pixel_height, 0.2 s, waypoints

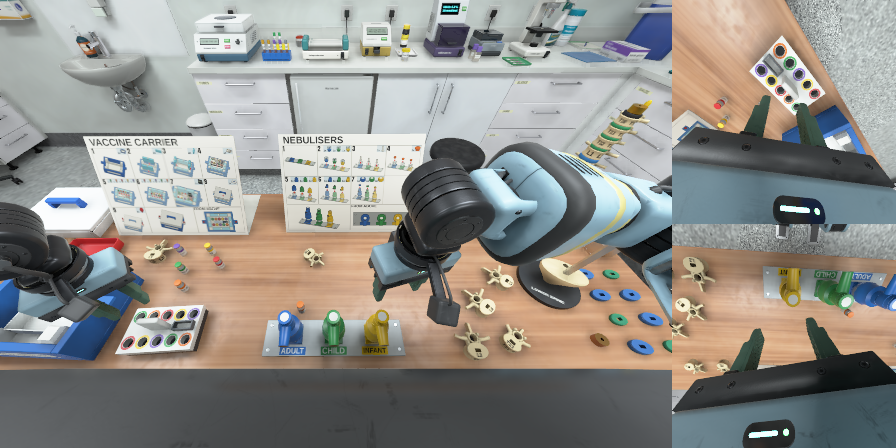R 106 373 164, -2 100 0, -96 -2 -28, 60. L -389 419 151, 0 100 0, -79 0 -62, 38. Base. Head 0 50. Camera 591, 0 77 64, 100 0 0

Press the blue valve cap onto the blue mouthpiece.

R432281227501500499500 L127304172500499500500 B501500500 E500498
